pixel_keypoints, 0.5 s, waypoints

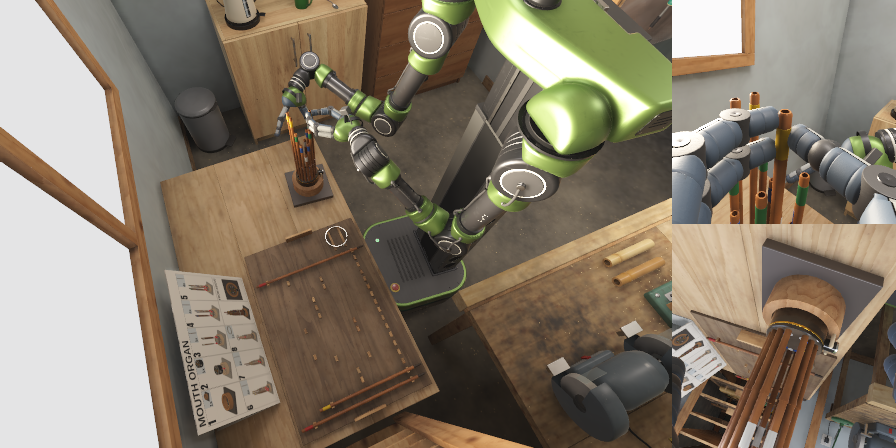R -150 -346 1261, 1 94 35, 82 -21 53, 126, tips 0 -75 146, 12 74 147, -12 74 147. L -70 -319 998, -89 -39 24, 46 -79 41, 4, tips 0 10 145, 12 -11 146, -12 -11 147. Base. Camera 1911, 0 -45 -90

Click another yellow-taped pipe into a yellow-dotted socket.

R457309500441362500476358500t500501500i500500500m500500500 L511361509477340508474345512t500491497i500508497m500509497 B500500500
